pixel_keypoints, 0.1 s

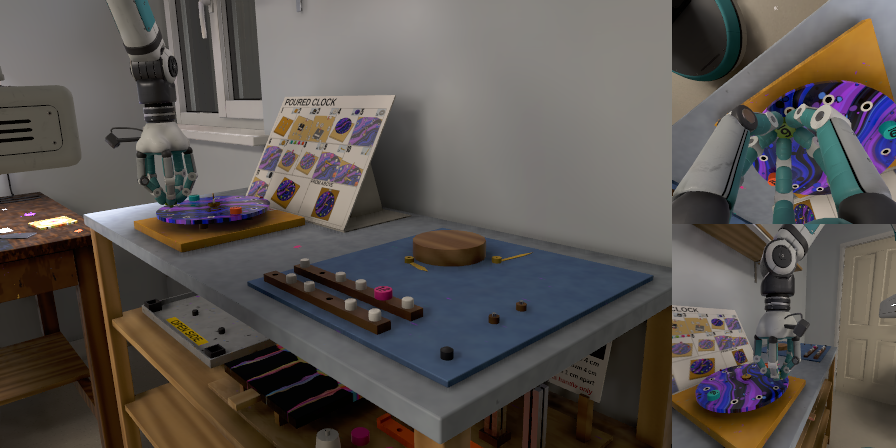R -335 -55 1136, 5 97 24, 77 -19 61, 19, tips 0 -15 146, 16 -5 146, 11 15 146, -11 15 146, -15 -5 146. Base. Camera 295, -4 -97 -24

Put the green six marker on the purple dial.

R326372507327461511338458503t500506497i492502496m493492495r505493495l509504495 B500500500
